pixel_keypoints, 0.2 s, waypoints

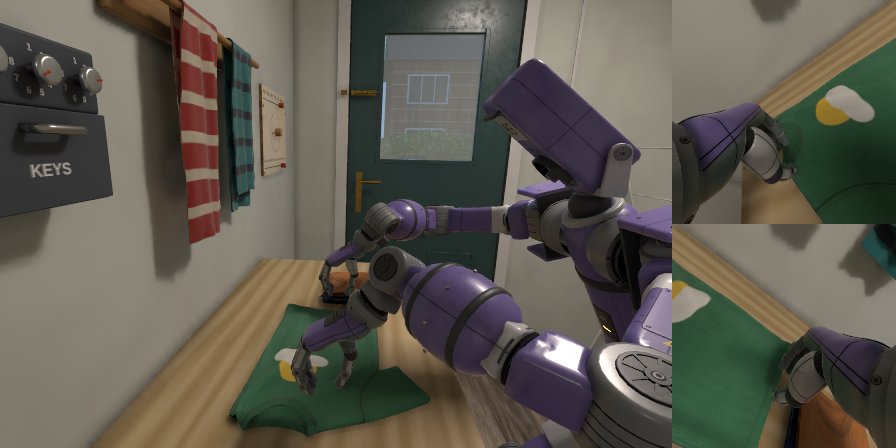R 8 177 948, -4 98 21, -100 -5 6, 30, tips 15 25 124, 21 69 126, 4 70 125, -12 70 122. L -16 257 587, -3 98 21, 100 4 -6, 30, tips 15 -25 124, 21 -69 125, 4 -69 125, -13 -70 122. Base. Camera 449, 2 -98 -21

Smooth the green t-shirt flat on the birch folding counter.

R508536500514601500499600500t500500500i500500500m500500500r500500500 L498635501509735501482732500t500500500i500501500m500501500r500500500 B500500500
